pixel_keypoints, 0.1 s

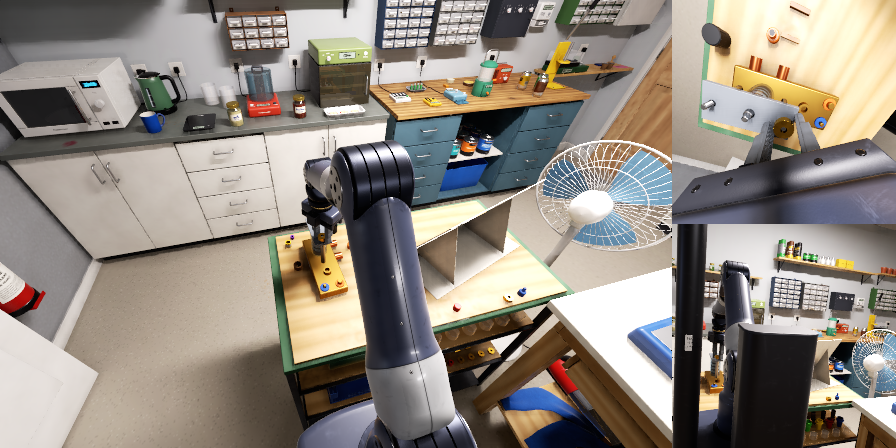R -41 38 843, 0 73 68, 79 42 -45, 33. Base. Camera 759, 0 -73 -68

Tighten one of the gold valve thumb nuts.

R484471500483516492488520509 B500500500
